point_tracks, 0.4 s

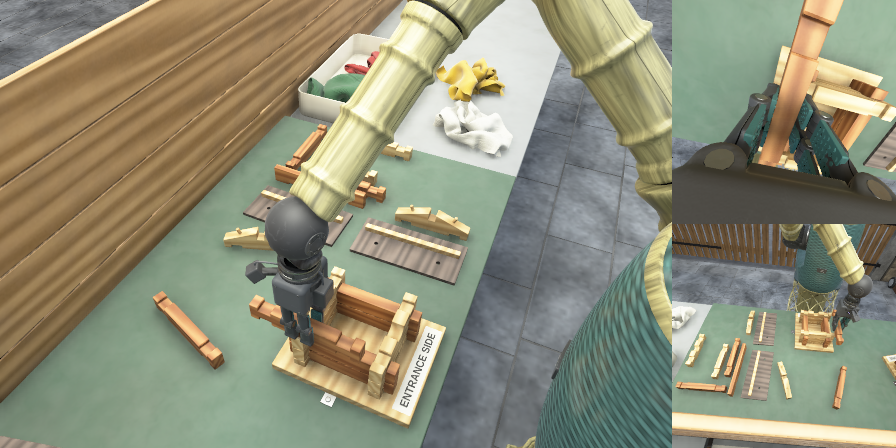R -53 169 855, 0 71 71, 45 -63 63, 23. Base. Camera 880, -1 -71 -70
0: (299.8, 278.7, 0.770)
1: (296.9, 333.7, 0.841)
2: (309.6, 314.2, 0.868)
base: (0.000, 0.000, 0.000)

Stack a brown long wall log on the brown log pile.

0: (339.1, 278.9, 0.775)
1: (337.0, 328.7, 0.852)
2: (342.1, 319.4, 0.865)
